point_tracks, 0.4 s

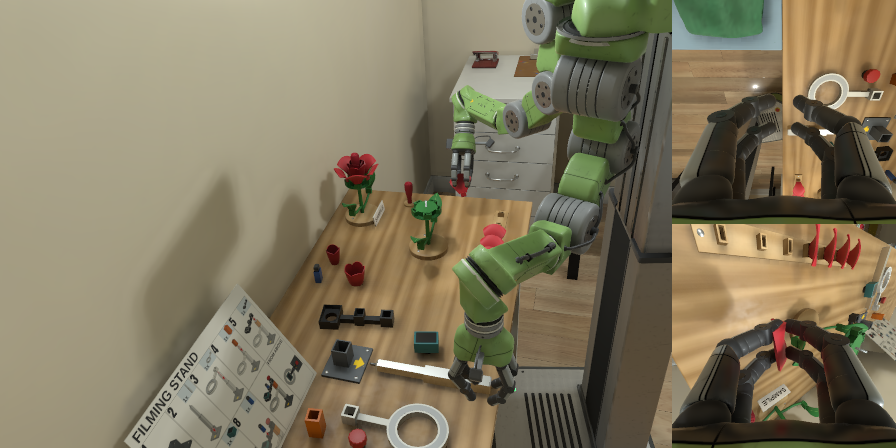R 382 -125 1802, -7 100 -3, -34 -5 -94, 0, tips 18 -7 145, 18 7 146, -18 7 146, -18 -7 146. L 254 283 1018, 14 81 56, -92 -10 37, 18, tips 18 17 146, 18 -17 147, -18 -17 147, -18 17 147. Base. Camera 1094, -14 -81 -56
0: (463.0, 142.7, 1.805)
1: (460.9, 182.2, 1.811)
2: (460.0, 181.5, 1.792)
3: (0.018, -0.007, 0.145)
4: (0.018, 0.007, 0.146)
5: (-0.018, 0.007, 0.146)
6: (-0.018, -0.007, 0.146)
10: (482.8, 338.0, 0.950)
11: (471.5, 384.9, 1.025)
12: (493.9, 389.4, 1.011)
13: (0.018, 0.017, 0.146)
14: (0.018, -0.017, 0.147)
15: (-0.018, -0.017, 0.147)
16: (-0.018, 0.017, 0.147)
base: (0.000, 0.000, 0.000)

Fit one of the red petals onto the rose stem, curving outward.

0: (425.6, 136.5, 1.841)
1: (428.4, 175.1, 1.843)
2: (428.0, 174.2, 1.823)
3: (0.018, 0.013, 0.133)
4: (0.018, -0.024, 0.126)
5: (-0.018, -0.023, 0.126)
6: (-0.018, 0.024, 0.126)
10: (482.6, 338.1, 0.950)
11: (471.4, 385.0, 1.025)
12: (493.7, 389.5, 1.011)
